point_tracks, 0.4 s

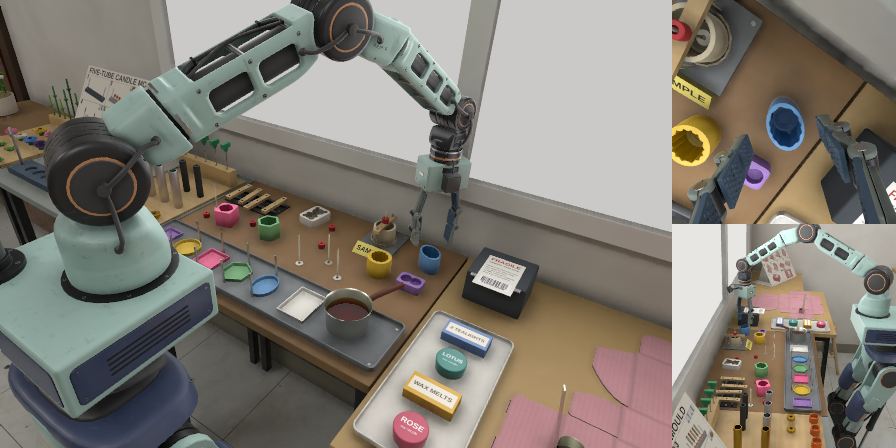R 217 22 1023, -3 86 51, 97 -11 23, 69. Base. Camera 634, 3 -86 -52
0: (439.4, 184.7, 0.962)
1: (413.1, 235.1, 1.013)
2: (449.7, 230.7, 1.034)
base: (0.000, 0.000, 0.000)

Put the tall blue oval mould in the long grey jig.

0: (438.6, 189.0, 0.966)
1: (414.3, 239.1, 1.018)
2: (448.3, 234.6, 1.037)
